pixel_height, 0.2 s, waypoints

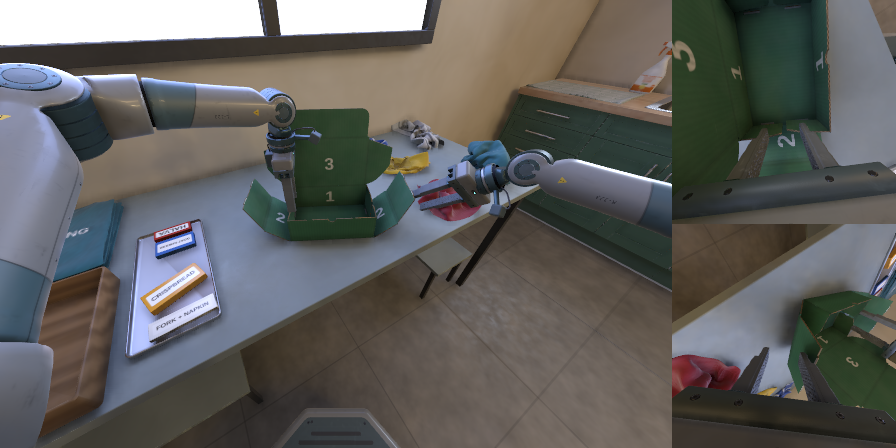R 244 404 533, -62 66 43, -74 -67 -5, 54. L -134 411 543, 0 100 1, 10 1 -99, 57. Base. Head 0 43. Camera 502, 0 68 73, 100 0 0

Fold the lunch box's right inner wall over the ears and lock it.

R405203087500500502524 L291203079499500500501 B500500500
